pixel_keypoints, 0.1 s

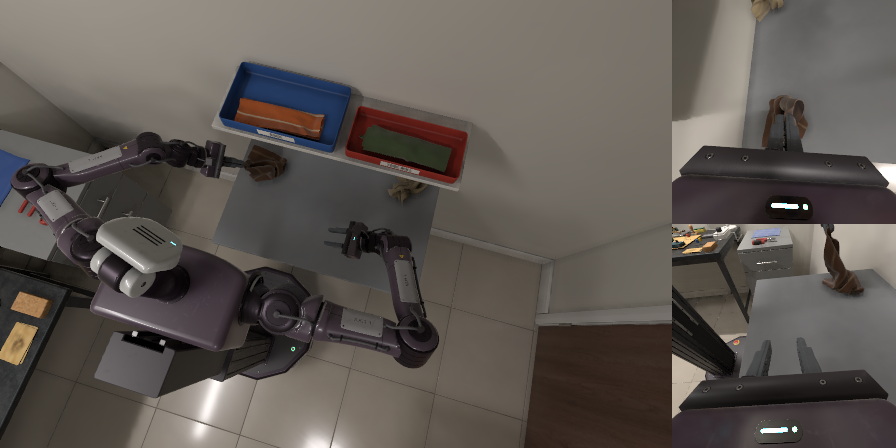R -19 43 1205, -83 -9 55, 28 -92 27, 36. L -328 -205 1231, 70 3 71, -29 93 24, 2. Base. Camera 2041, 0 -28 -96

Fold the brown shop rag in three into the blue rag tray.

R524524500 L371407482403426486405412487 B500500500
